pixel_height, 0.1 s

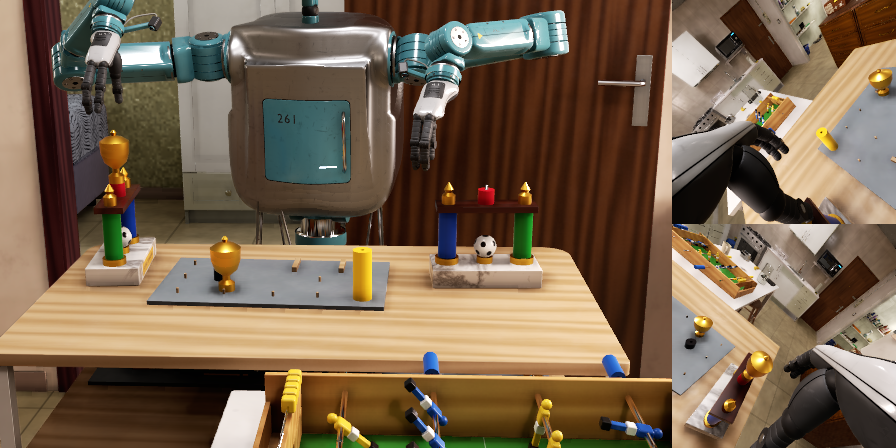R -451 300 1930, 0 100 0, -19 0 -98, 96, tips 15 -12 123, 21 106 124, 4 106 125. L 160 377 1749, -2 100 -1, 28 1 96, 71, tips 15 -4 124, 24 -89 125, 7 -90 125. Base. Camera 617, 0 27 96, 100 1 0

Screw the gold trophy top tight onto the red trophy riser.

R106101317500500500500 L388159238500498500501t500500500i500500500m500500500
